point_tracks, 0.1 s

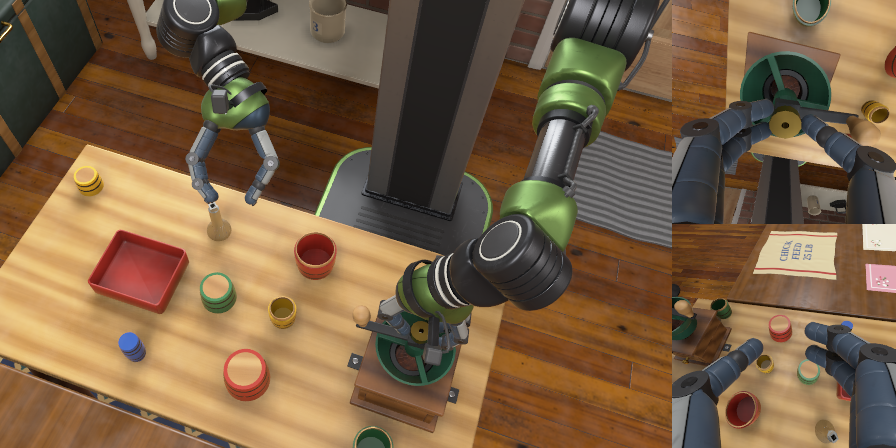R -143 -43 860, -7 100 7, -100 -7 1, 38, tips 0 -28 145, 12 27 147, -12 27 147. L 113 141 830, -2 52 86, -98 -19 10, 25, tips 0 24 145, 12 -18 146, -12 -18 146. Base. Camera 990, 3 -51 -86
0: (234.9, 102.3, 0.851)
1: (251.2, 192.7, 0.859)
2: (209.0, 189.9, 0.860)
3: (0.000, -0.028, 0.145)
4: (0.012, 0.027, 0.147)
5: (-0.012, 0.027, 0.147)
10: (435.1, 291.3, 0.728)
11: (404.5, 326.5, 0.832)
12: (438.2, 333.5, 0.828)
13: (0.000, 0.024, 0.145)
14: (0.012, -0.018, 0.146)
15: (-0.012, -0.018, 0.146)
base: (0.000, 0.000, 0.000)

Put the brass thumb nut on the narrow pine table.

0: (234.9, 102.1, 0.851)
1: (251.4, 192.5, 0.859)
2: (208.8, 189.7, 0.860)
4: (0.012, 0.027, 0.146)
5: (-0.012, 0.027, 0.146)
10: (435.5, 291.2, 0.726)
11: (409.7, 318.8, 0.837)
12: (431.5, 340.7, 0.822)
13: (0.000, 0.020, 0.145)
14: (0.012, -0.016, 0.147)
15: (-0.012, -0.016, 0.147)
